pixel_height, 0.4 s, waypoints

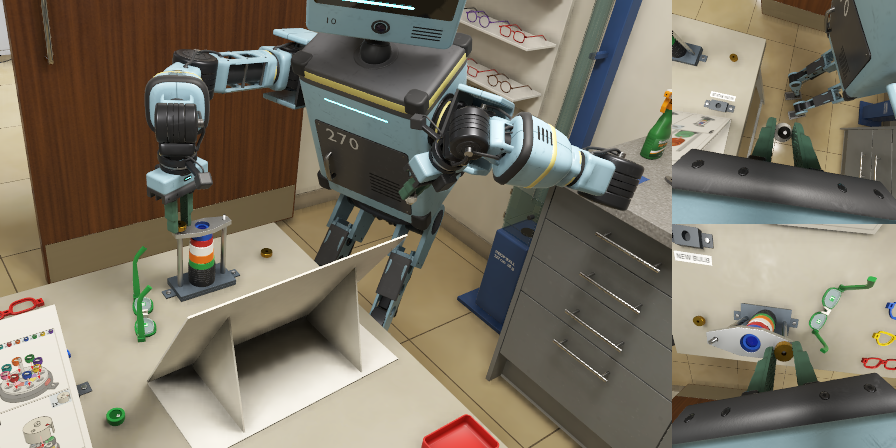R -219 719 1066, 1 100 0, -56 1 -83, 24. L 227 645 1148, -30 85 43, 82 -1 58, 23. Base. Camera 888, 6 54 84, 99 -12 0

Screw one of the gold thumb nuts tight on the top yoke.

R178221169502568501487 L410190242500500500491 B500500500
